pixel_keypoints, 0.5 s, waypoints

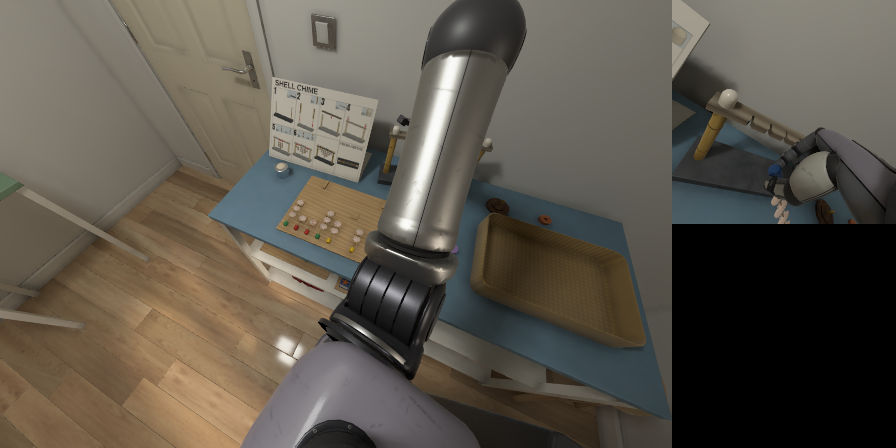R 271 -234 702, -9 41 91, 64 -68 37, 6, tips 12 25 104, 13 49 105, 6 37 58, -8 35 51. Base. Head -55 58. Camera 1491, 0 -53 -85

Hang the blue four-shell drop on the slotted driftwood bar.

R630373476598384494603382484t500504499i501496499m500500500r500500500 B500500500
